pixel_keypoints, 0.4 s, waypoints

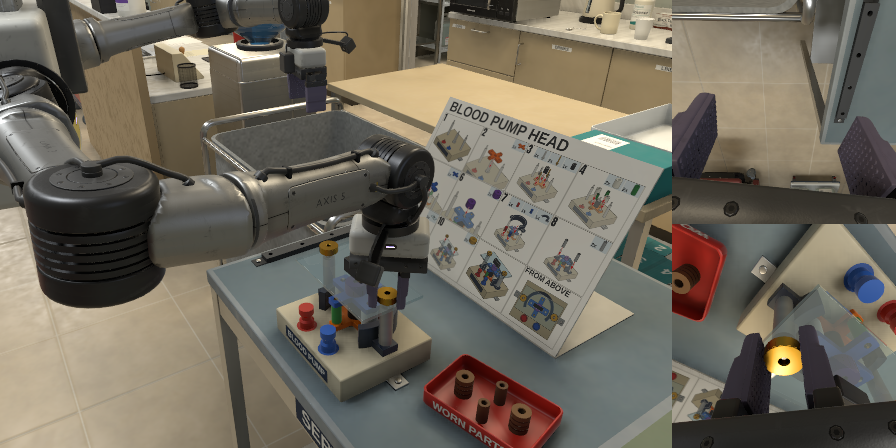R 67 90 727, 1 88 48, -99 -5 11, 25. L -59 -252 1114, 1 88 48, 38 44 -81, 94. Base. Camera 563, -1 -88 -48

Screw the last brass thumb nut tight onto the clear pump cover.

R553480500554607493546596507 L468219500 B500500500
